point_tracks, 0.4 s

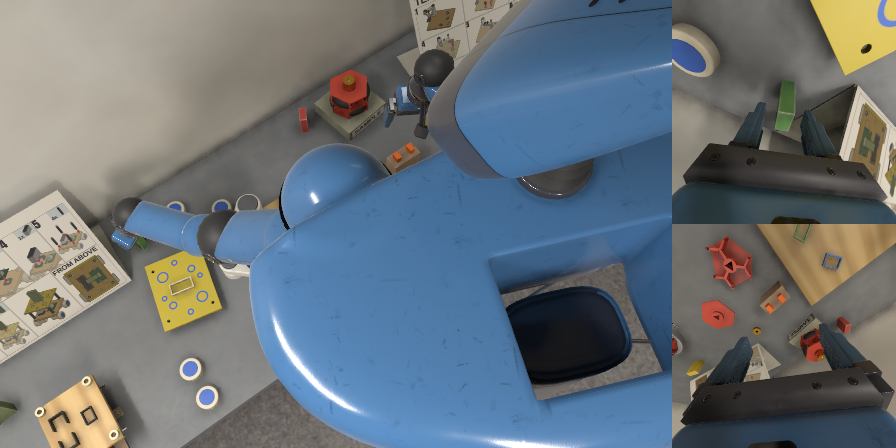R 166 -238 1341, -8 24 97, -99 9 -11, 94. L -509 30 1492, -30 22 93, -44 83 -34, 50. Base. Camera 1400, -5 -41 -91
0: (420.7, 93.3, 1.225)
1: (433.4, 115.4, 1.347)
2: (383.9, 119.0, 1.335)
10: (130.7, 224.4, 1.381)
11: (123.6, 246.9, 1.480)
12: (139.2, 223.4, 1.504)
base: (0.000, 0.000, 0.000)

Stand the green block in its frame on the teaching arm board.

0: (421.1, 93.3, 1.224)
1: (433.8, 115.4, 1.347)
2: (384.2, 119.1, 1.334)
10: (131.2, 224.5, 1.381)
11: (128.6, 240.2, 1.487)
12: (135.3, 230.1, 1.497)
